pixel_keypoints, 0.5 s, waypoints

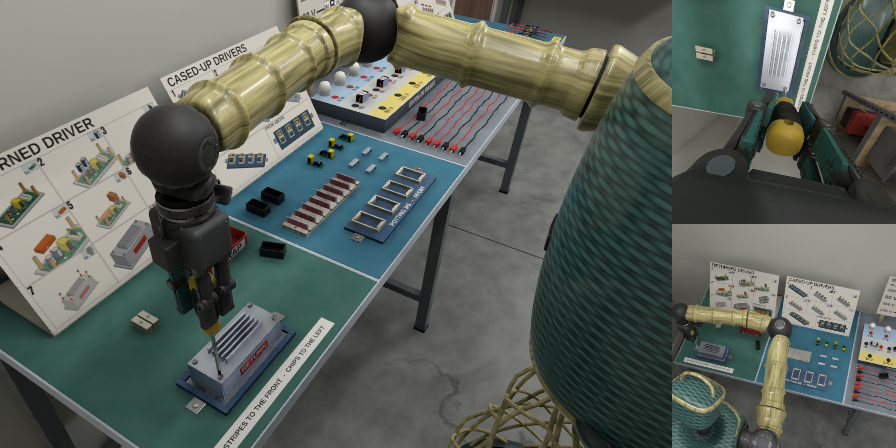R -172 100 682, -3 78 62, 81 38 -45, 31. Base. Camera 726, 3 -78 -62

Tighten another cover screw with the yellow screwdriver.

R355485484352592473386599498 B500500500
